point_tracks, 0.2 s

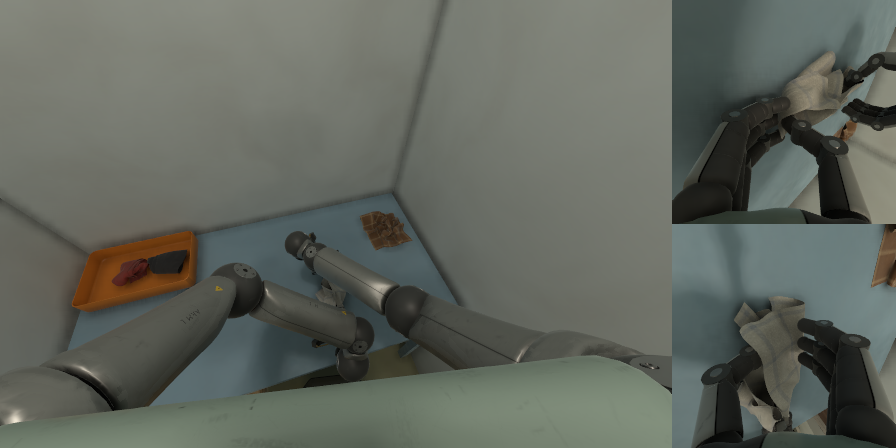R -16 161 894, 40 44 81, 87 -47 -17, 32, tips 0 -26 145, 23 24 147, 0 23 147, -23 24 147. L 16 305 799, -10 -7 99, -11 -99 -8, 0, tips 0 6 143, 23 -2 145, 0 -12 148, -23 -5 145. Base. Head -6 53. Camera 1649, 0 -60 -80
0: (315.3, 256.2, 0.797)
1: (324.4, 270.1, 0.899)
2: (336.7, 263.9, 0.890)
3: (0.000, -0.026, 0.145)
4: (0.023, 0.024, 0.147)
5: (0.000, 0.023, 0.147)
6: (-0.023, 0.024, 0.147)
10: (345.1, 335.6, 0.680)
11: (339.7, 313.4, 0.798)
12: (340.4, 319.3, 0.800)
13: (0.000, 0.006, 0.143)
14: (0.023, -0.002, 0.145)
15: (0.000, -0.012, 0.148)
16: (-0.023, -0.005, 0.145)
base: (0.000, 0.000, 0.000)
head: (-0.099, 0.919)

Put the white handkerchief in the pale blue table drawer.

0: (314.7, 256.4, 0.797)
1: (324.4, 270.0, 0.897)
2: (335.5, 264.4, 0.889)
3: (0.000, -0.021, 0.144)
4: (0.023, 0.022, 0.147)
5: (0.000, 0.021, 0.147)
6: (-0.023, 0.022, 0.147)
10: (345.1, 335.6, 0.680)
11: (339.7, 313.3, 0.798)
12: (340.4, 319.3, 0.800)
13: (0.000, -0.002, 0.140)
14: (0.023, -0.002, 0.144)
15: (0.000, -0.003, 0.144)
16: (-0.023, -0.003, 0.144)
